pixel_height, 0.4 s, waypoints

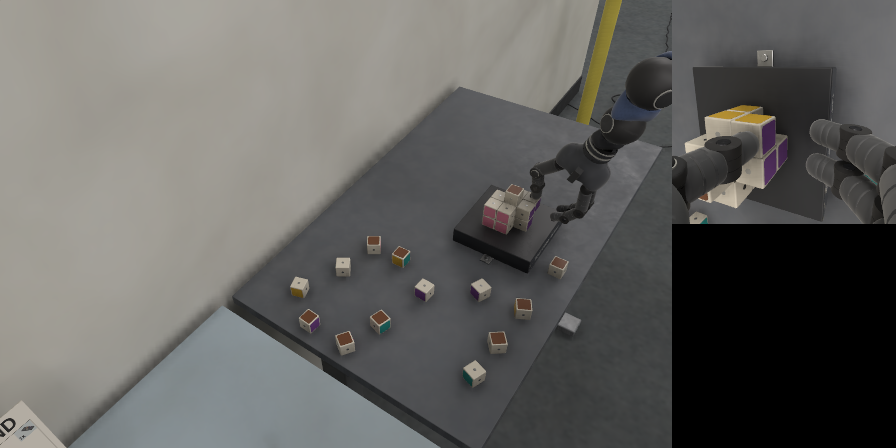R 407 901 961, -29 93 24, 69 37 -62, 40, tips 0 -32 177, 15 30 178, -15 30 178. Base. Camera 1013, -6 70 72, 100 8 0

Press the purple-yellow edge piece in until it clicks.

R547205099500500500499t500500500i500500500m500500500 B500500499
